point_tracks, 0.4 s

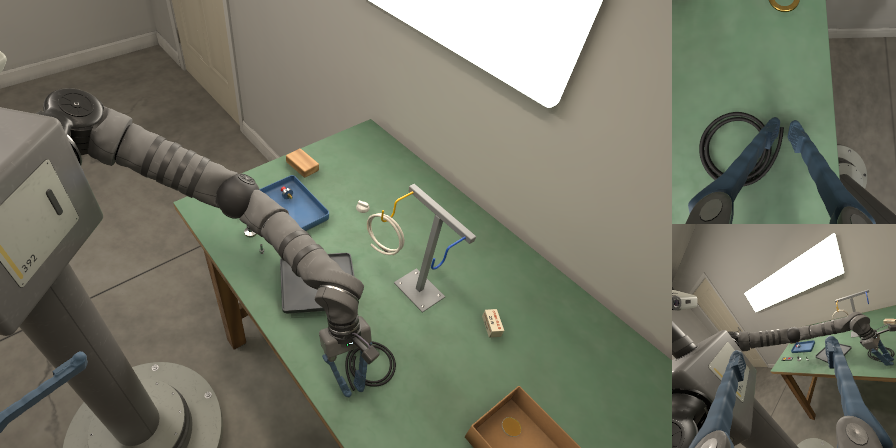R -398 147 646, 39 -63 68, 86 50 -3, 124. L 36 354 1075, 12 88 46, -92 27 -29, 14. Camera 1850, 3 -67 -74
0: (-51.9, 416.7, 0.565)
1: (-14.2, 307.2, 0.648)
2: (78.6, 363.2, 0.644)
10: (345.5, 342.9, 1.020)
11: (344.2, 387.9, 1.070)
12: (358.4, 382.1, 1.080)

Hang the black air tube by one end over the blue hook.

0: (-51.8, 416.8, 0.565)
1: (-14.1, 307.3, 0.648)
2: (78.7, 363.3, 0.644)
10: (345.5, 343.1, 1.020)
11: (347.0, 386.8, 1.073)
12: (355.5, 383.5, 1.079)
